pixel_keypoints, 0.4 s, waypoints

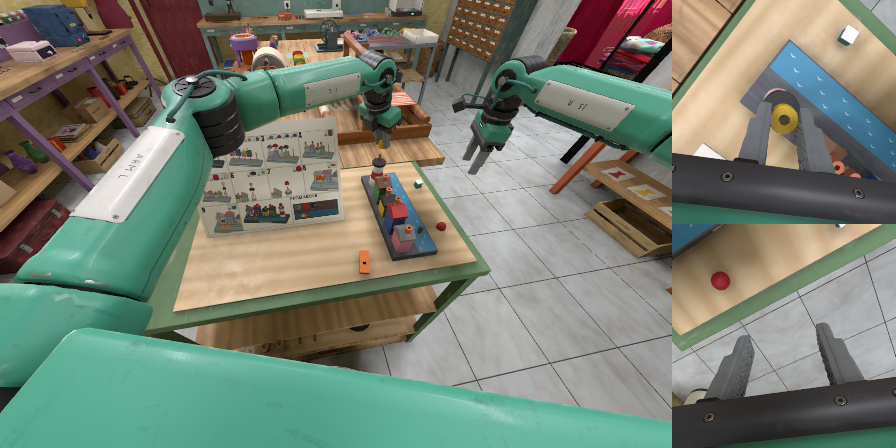R 376 -171 625, -1 64 77, 14 -76 63, 56. L 143 -251 686, 26 44 86, 64 59 -50, 22. Base. Camera 555, 0 -64 -76

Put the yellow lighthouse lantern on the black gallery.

R656344500 L540325503547380511542375495 B500500500
